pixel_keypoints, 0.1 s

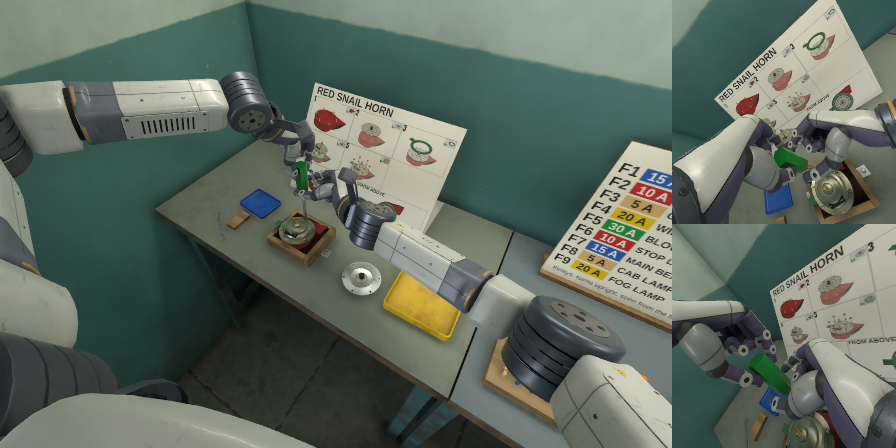R -72 -89 728, -88 -5 47, 37 -69 62, 23, tips 15 20 124, 15 74 126, 6 44 74, -10 40 66, -22 39 59. L -77 -119 699, -1 67 74, -54 62 -57, 11, tips 14 -28 124, 16 -63 125, 7 -44 63, -10 -42 56, -22 -42 51. Base. Head 24 48. Camera 646, 0 -67 -74

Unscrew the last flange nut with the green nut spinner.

R515441501465449504471434498t500500500i500501500m500500500r500500500l500500500 L459343502463422505465414498t503486496i502513496m500499499r500500500l500500500 B500500500 E499500
